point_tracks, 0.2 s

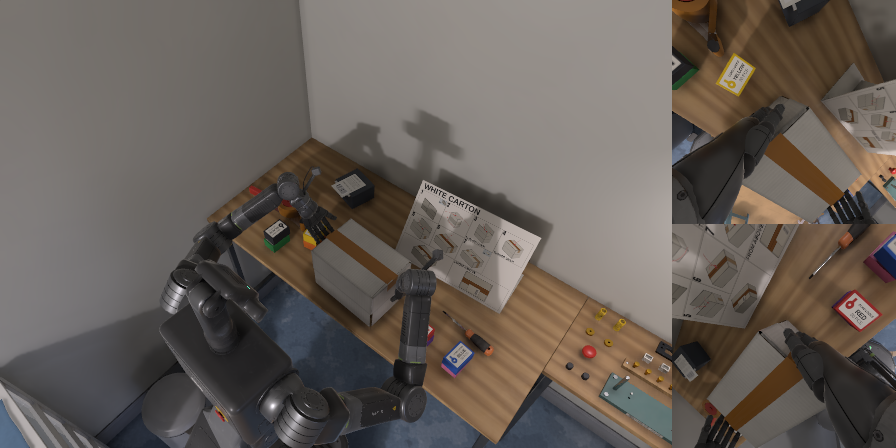R 158 139 1474, -60 -34 72, 45 61 66, 30, tips 55 104 74, 27 144 97, 5 153 102, -18 145 98, -40 121 88. L 3 25 1572, 74 66 -13, 5 -24 -97, 29, tips 56 -104 74, 27 -143 97, 4 -153 102, -18 -145 98, -40 -120 89. Base. Camera 2273, -3 -62 -78
0: (415.1, 285.8, 1.388)
1: (383.7, 264.1, 1.458)
2: (389.8, 273.0, 1.491)
3: (0.055, 0.104, 0.074)
4: (0.027, 0.144, 0.097)
5: (0.005, 0.153, 0.102)
6: (-0.018, 0.145, 0.098)
7: (-0.040, 0.121, 0.088)
10: (308.6, 206.7, 1.588)
11: (336.2, 229.0, 1.549)
12: (335.5, 232.4, 1.596)
13: (0.056, -0.104, 0.074)
14: (0.027, -0.143, 0.097)
15: (0.004, -0.153, 0.102)
16: (-0.018, -0.145, 0.098)
17: (-0.040, -0.120, 0.089)
base: (0.000, 0.000, 0.000)

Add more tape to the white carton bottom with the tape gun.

0: (416.7, 278.6, 1.359)
1: (384.0, 258.9, 1.432)
2: (391.0, 267.6, 1.464)
6: (-0.018, 0.145, 0.097)
7: (-0.040, 0.123, 0.085)
10: (306.4, 198.5, 1.563)
11: (334.4, 221.0, 1.524)
12: (333.7, 224.7, 1.571)
14: (0.027, -0.143, 0.096)
15: (0.004, -0.153, 0.103)
17: (-0.040, -0.121, 0.087)
